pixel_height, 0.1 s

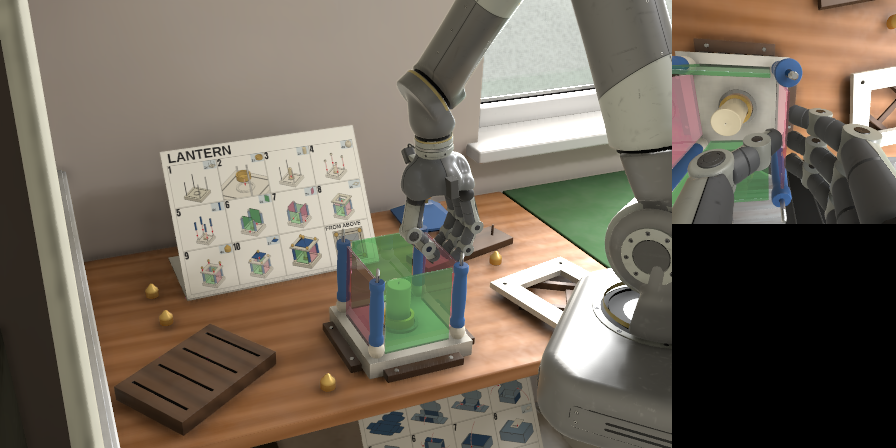R 169 632 1196, 10 99 5, 93 -11 35, 2, tips 0 -14 176, 30 11 178, 0 11 178, -30 11 178. Base. Camera 793, 0 44 90, 100 1 0

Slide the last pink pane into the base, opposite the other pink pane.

R439247161500500500506t500496500i500504500m500504500r500504500 B500500500
